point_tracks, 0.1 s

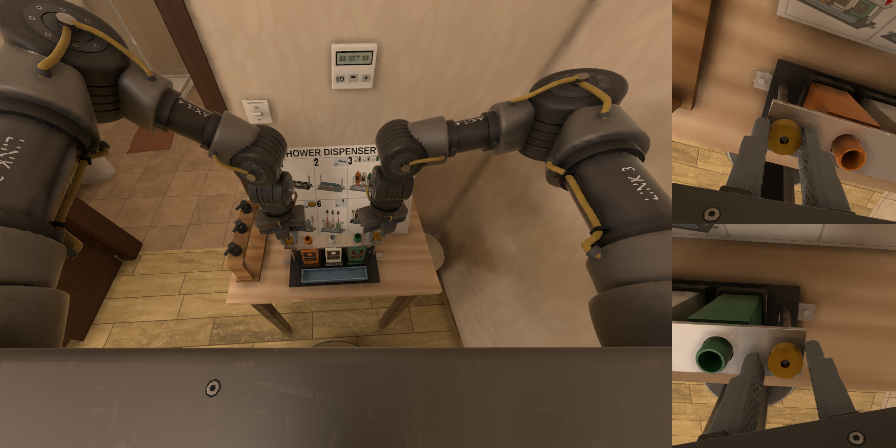R 113 31 645, 0 56 83, 94 -28 19, 33. L -130 43 638, 0 55 83, 99 -10 7, 23. Base. Head 0 56. Camera 1495, 0 -56 -83
0: (382.8, 208.0, 0.545)
1: (366.7, 237.0, 0.640)
2: (384.0, 231.5, 0.650)
10: (279.2, 212.8, 0.538)
11: (295.9, 237.6, 0.639)
12: (280.1, 239.3, 0.636)
base: (0.000, 0.000, 0.000)
head: (-0.002, 0.980)

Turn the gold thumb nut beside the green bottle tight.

0: (382.8, 207.9, 0.545)
1: (366.4, 237.0, 0.640)
2: (384.3, 231.3, 0.650)
10: (279.4, 213.3, 0.540)
11: (298.7, 237.6, 0.642)
12: (277.6, 240.0, 0.638)
